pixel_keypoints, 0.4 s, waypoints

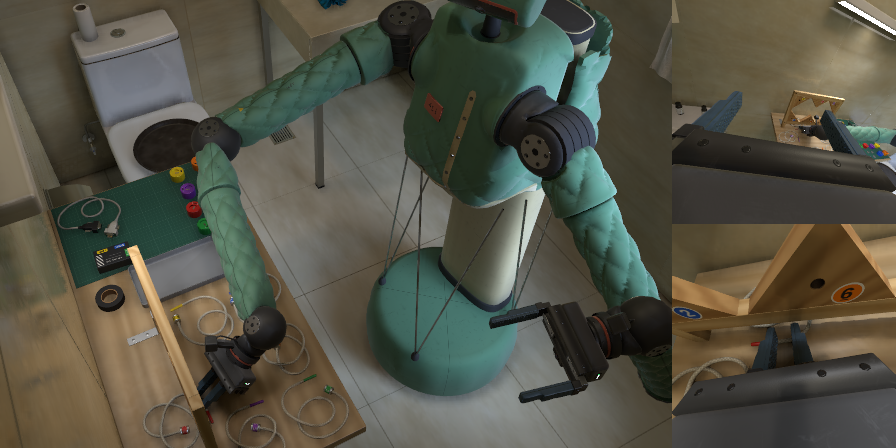R -280 363 1418, -65 73 19, -56 -64 53, 20. L 258 196 996, -97 21 -9, -22 -79 58, 110. Camera 1343, 0 -64 -77

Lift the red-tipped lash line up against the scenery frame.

R401698501 L751669500658639500691758500
